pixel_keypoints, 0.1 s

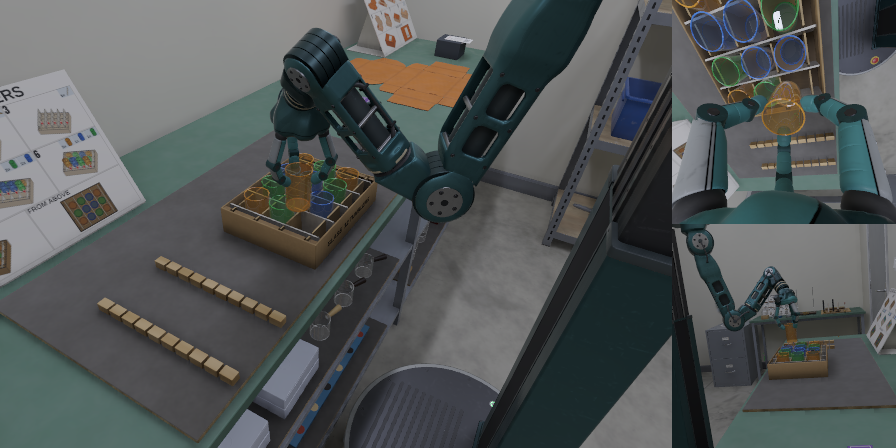R -67 -91 767, -9 72 69, 28 68 -68, 43, tips 0 -31 152, 26 15 152, -25 14 152. Base. Camera 569, 5 -79 -61

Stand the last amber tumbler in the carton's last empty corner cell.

R472335494466414488473438500t500510496i485493495m512493495 B500500500
